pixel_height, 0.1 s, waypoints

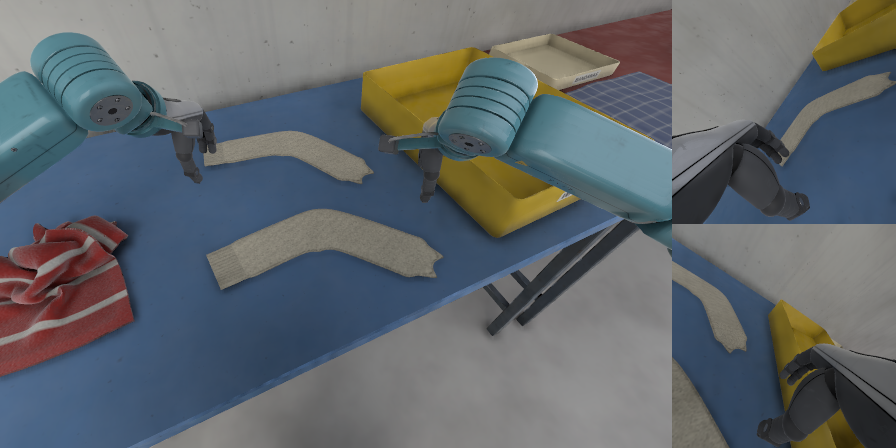R 148 342 388, 2 100 7, 18 -7 98, 64, tips 15 8 124, 21 87 126, 4 87 125. L -226 335 422, 0 100 7, -2 7 -100, 56, tips 15 -11 124, 21 -82 126, 4 -82 125. Base. Head 0 50. Camera 450, 0 77 64, 100 0 0

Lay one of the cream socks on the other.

R399166097503504499492t500503500i500495500m500495500 L202152100502500500489t500493500i500504500m500502499 B500500500 E499498
